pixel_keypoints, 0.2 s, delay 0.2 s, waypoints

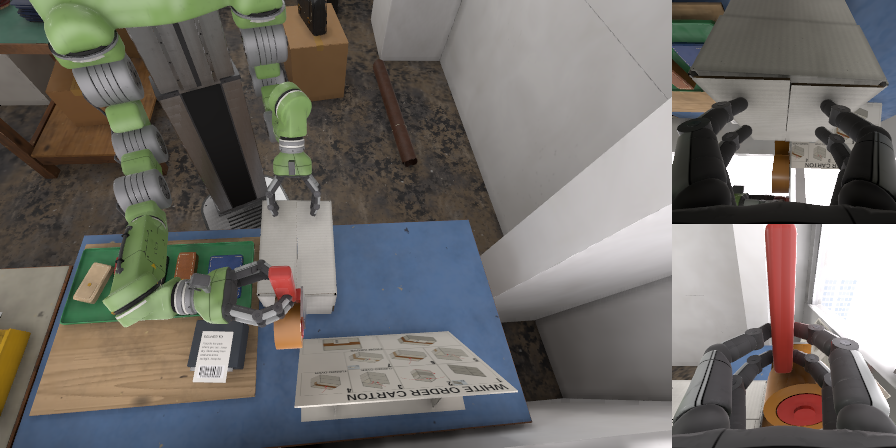R -90 123 550, 100 -2 7, 5 86 -51, 15, tips 18 -17 145, 18 14 146, -18 14 146, -18 -17 146. L -108 -40 805, -2 90 43, 100 -2 8, 81, tips 18 48 146, 18 -49 147, -18 -48 147, -18 48 147. Base. Camera 1713, 5 -47 -88

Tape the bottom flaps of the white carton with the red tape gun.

R388598578452587571451602585t500528485i500460475m500458471r500542474 L456411510479478511437479511t501503500i500497501m500500500r500500500 B500499500
